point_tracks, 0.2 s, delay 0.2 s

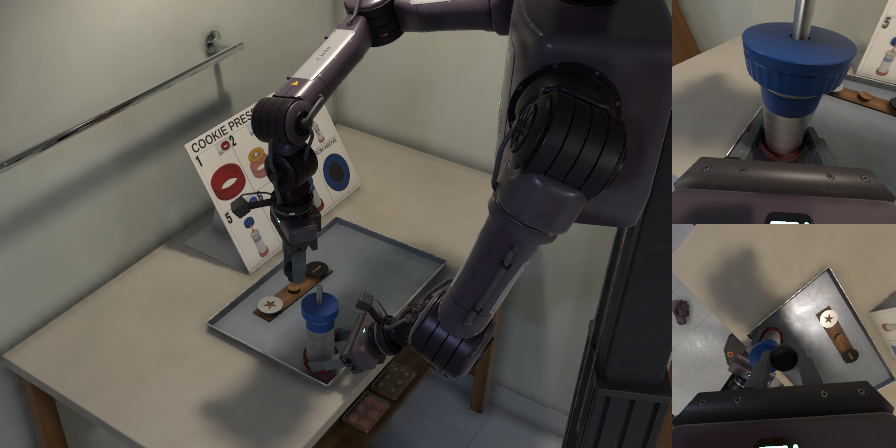R -72 77 1420, 0 82 58, -36 -54 76, 36. L -25 233 1500, -82 27 51, 30 -56 78, 62. Base. Camera 1082, 0 -82 -58
0: (291.7, 210.1, 1.351)
1: (298.9, 277.0, 1.399)
2: (288.3, 258.2, 1.441)
10: (376.9, 337.3, 1.439)
11: (328.3, 335.7, 1.531)
12: (314.3, 366.1, 1.468)
base: (0.000, 0.000, 0.000)

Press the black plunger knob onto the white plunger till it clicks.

0: (316.7, 211.9, 1.323)
1: (322.9, 278.2, 1.375)
2: (313.0, 262.4, 1.410)
10: (376.7, 337.4, 1.439)
11: (327.3, 337.7, 1.528)
12: (315.0, 364.4, 1.472)
